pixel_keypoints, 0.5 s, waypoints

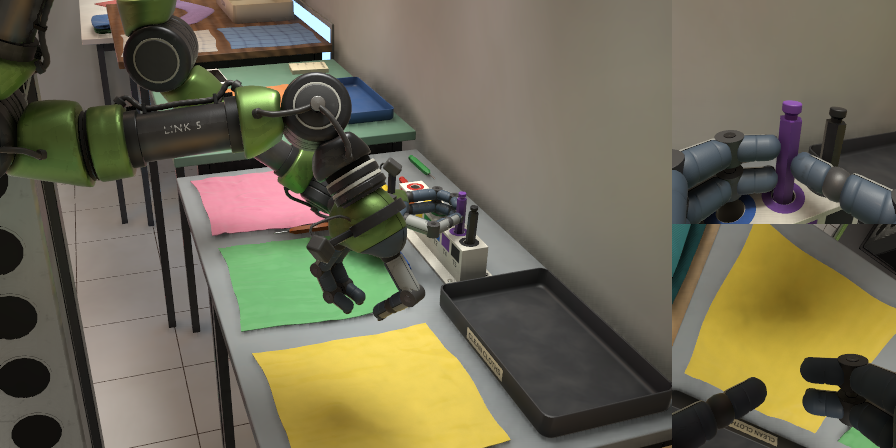R 34 101 875, 1 89 46, -79 -28 55, 21, tips 0 -20 129, 12 19 130, -12 19 130. L 198 -14 1205, 99 7 -12, -14 45 -88, 7, tips 0 13 129, 12 -11 130, -12 -11 130. Base. Camera 634, 0 -89 -46

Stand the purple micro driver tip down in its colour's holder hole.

R530491500545641499513621501t500501500i500500500m500500500 L549479500625493499625480502t500502500i500498500m500498500 B500500500
